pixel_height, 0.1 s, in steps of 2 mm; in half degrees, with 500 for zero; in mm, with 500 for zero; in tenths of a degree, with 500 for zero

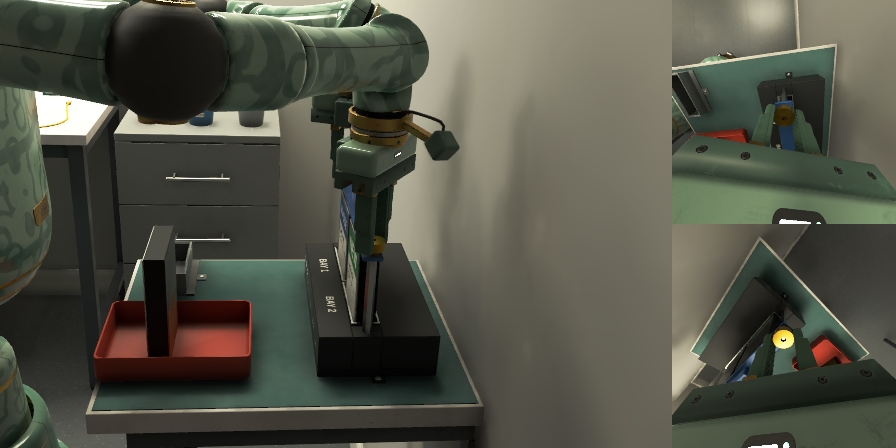R 59 352 794, 0 100 0, -49 0 -87, 26. L 37 355 1041, 0 100 1, 97 0 -26, 26. Base. Camera 1356, 2 39 92, 100 -5 0

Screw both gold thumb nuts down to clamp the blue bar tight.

R371238502500562500474 L348170500500562501474
